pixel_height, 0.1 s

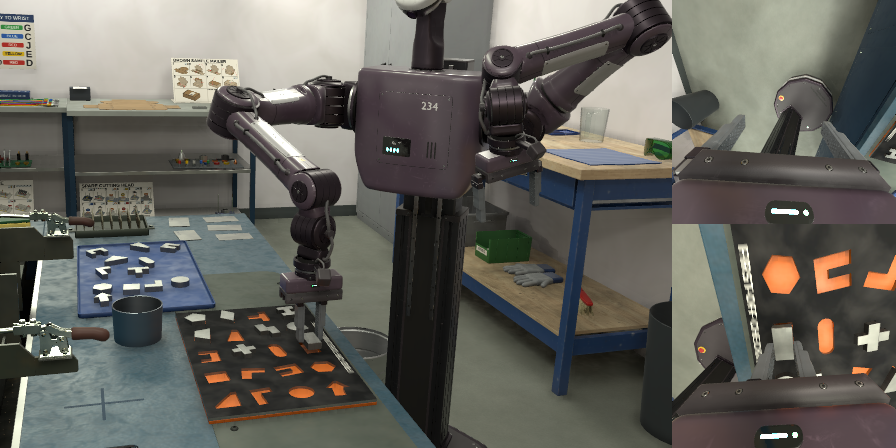R -25 586 1381, 0 100 0, -94 0 -35, 27. L 350 341 1467, 17 96 21, -91 23 -34, 110. Base. Camera 621, 1 26 97, 100 -4 0

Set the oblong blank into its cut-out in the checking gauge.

R308336030500500500473 L507206281500500500500 B500500500
